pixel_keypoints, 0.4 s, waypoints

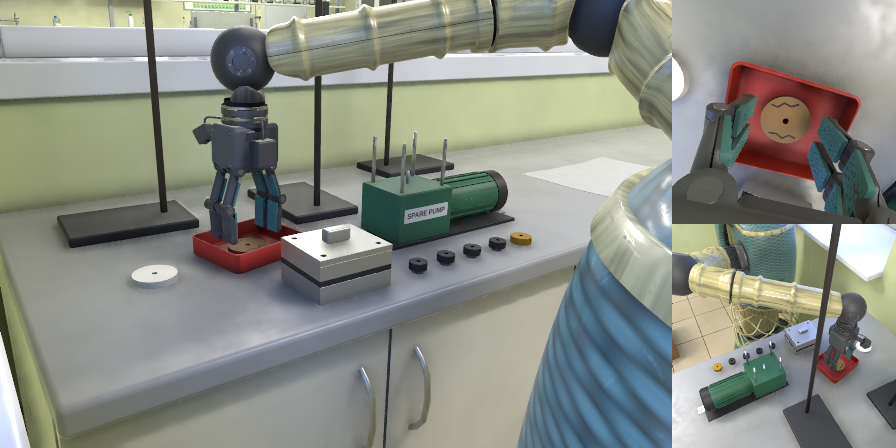R -130 0 839, -4 94 33, 69 -21 69, 67. Camera 320, 2 -95 -32

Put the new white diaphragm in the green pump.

R354353421328496418388474431
